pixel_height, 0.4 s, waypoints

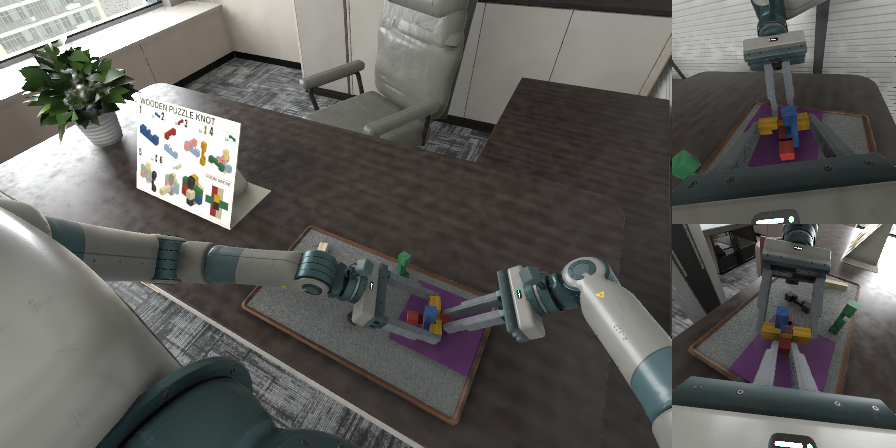R 184 696 384, -77 63 12, 16 0 99, 21. L 146 687 390, 88 46 -14, -16 -1 -99, 87. Base. Camera 746, -5 72 70, 100 8 0

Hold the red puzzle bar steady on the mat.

R449320049500500499479 L431316054500500499490 B500501500
